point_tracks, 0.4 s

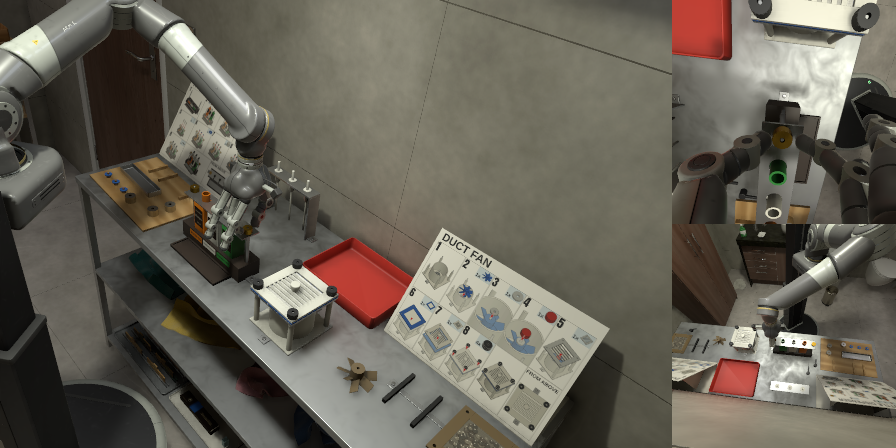R -227 -1 1350, -13 81 57, -66 36 -66, 28, tips 0 -27 176, 30 99 175, 0 24 178, -30 98 176. Base. Camera 978, 13 -81 -57
0: (248.0, 182.8, 1.282)
1: (253.4, 219.4, 1.366)
2: (239.0, 226.2, 1.335)
3: (0.000, -0.027, 0.176)
4: (0.030, 0.099, 0.175)
5: (0.000, 0.024, 0.178)
6: (-0.030, 0.098, 0.176)
base: (0.000, 0.000, 0.000)

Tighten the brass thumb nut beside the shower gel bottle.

0: (248.6, 182.4, 1.281)
1: (246.6, 216.8, 1.370)
2: (247.3, 228.4, 1.330)
3: (0.000, -0.028, 0.176)
4: (0.030, 0.119, 0.162)
5: (0.000, 0.026, 0.178)
6: (-0.030, 0.116, 0.164)
